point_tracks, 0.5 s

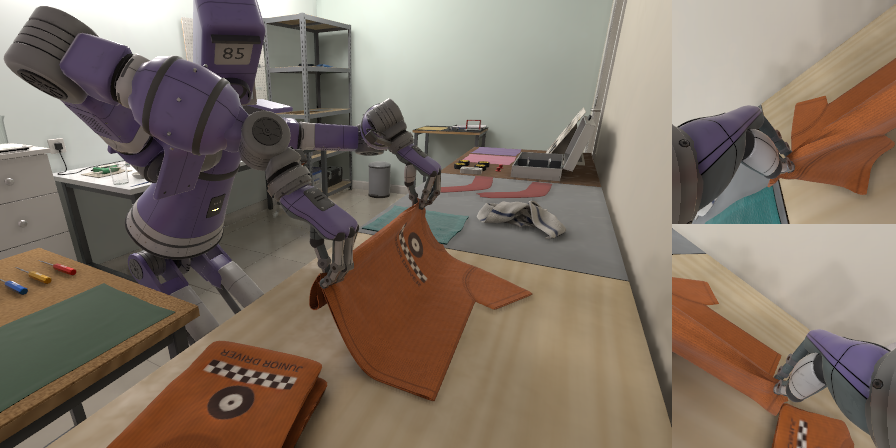R -4 76 581, 2 94 35, 87 16 -47, 0, tips 16 37 125, 22 50 126, 2 48 124, -12 47 122. L 203 -51 916, 2 94 35, -87 -16 48, 1, tips 15 -35 125, 21 -51 126, 1 -51 125, -13 -47 122. Base. Camera 418, -2 -94 -34
0: (331.0, 197.0, 0.539)
1: (327.0, 271.2, 0.586)
2: (338.3, 274.1, 0.576)
3: (0.016, 0.037, 0.125)
4: (0.022, 0.050, 0.126)
5: (0.002, 0.048, 0.124)
6: (-0.012, 0.047, 0.122)
10: (422.4, 152.0, 0.874)
11: (415.3, 201.4, 0.921)
12: (423.7, 202.6, 0.911)
13: (0.015, -0.035, 0.125)
14: (0.021, -0.051, 0.126)
15: (0.001, -0.051, 0.125)
16: (-0.013, -0.047, 0.122)
base: (0.000, 0.000, 0.000)

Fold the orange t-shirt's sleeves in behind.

0: (329.8, 189.5, 0.536)
1: (325.8, 264.6, 0.583)
2: (337.1, 267.5, 0.573)
3: (0.020, 0.075, 0.105)
4: (0.018, 0.026, 0.113)
5: (0.005, 0.040, 0.119)
10: (422.3, 147.1, 0.871)
11: (415.3, 197.0, 0.917)
12: (423.4, 198.0, 0.908)
13: (0.020, -0.076, 0.104)
14: (0.018, -0.026, 0.113)
15: (0.004, -0.039, 0.119)
16: (-0.012, -0.048, 0.122)
